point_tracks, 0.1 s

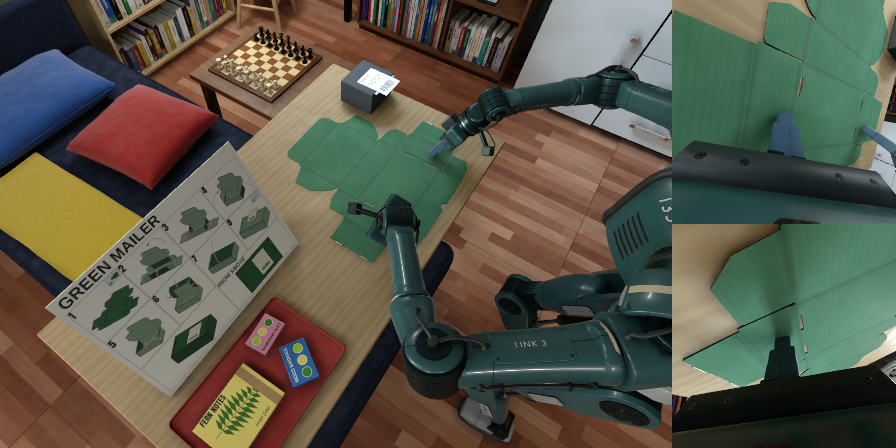R 267 -197 1147, -50 41 77, -56 52 -64, 0. L 114 -14 1031, -4 -5 100, 52 -85 -2, 0. Base. Camera 1704, 0 -53 -85
0: (465.1, 125.2, 1.055)
1: (434.3, 149.4, 1.153)
2: (431.3, 152.4, 1.140)
10: (389.4, 219.5, 0.912)
11: (383.4, 214.0, 1.031)
12: (379.2, 220.9, 1.032)
base: (0.000, 0.000, 0.000)

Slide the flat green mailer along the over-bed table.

0: (484.8, 135.5, 1.042)
1: (453.3, 160.5, 1.141)
2: (450.4, 163.7, 1.128)
10: (412.2, 234.5, 0.901)
11: (405.4, 228.9, 1.021)
12: (401.2, 236.0, 1.022)
